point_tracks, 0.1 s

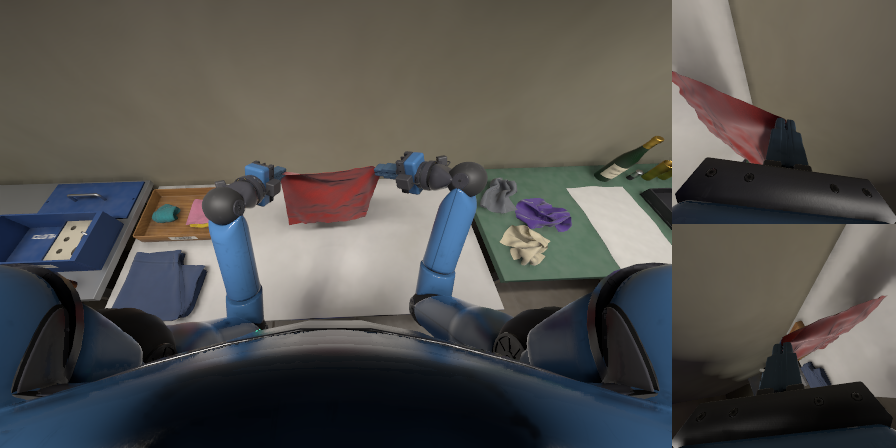R 125 -152 629, -68 -26 68, 36 69 62, 2. L -157 -145 625, 29 -49 82, 16 -82 -55, 2. Base. Head 0 60. Camera 945, 0 -50 -87
0: (419.7, 173.7, 0.548)
1: (378.6, 165.6, 0.623)
2: (380.4, 172.1, 0.636)
10: (253.7, 186.5, 0.527)
11: (278.9, 167.3, 0.619)
12: (278.7, 174.7, 0.631)
base: (0.000, 0.000, 0.000)
head: (-0.002, 1.049)

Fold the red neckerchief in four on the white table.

0: (419.6, 173.6, 0.548)
1: (378.6, 165.9, 0.623)
2: (380.3, 171.9, 0.636)
10: (253.6, 186.5, 0.527)
11: (278.8, 167.6, 0.620)
12: (278.7, 174.4, 0.631)
head: (-0.003, 1.048)
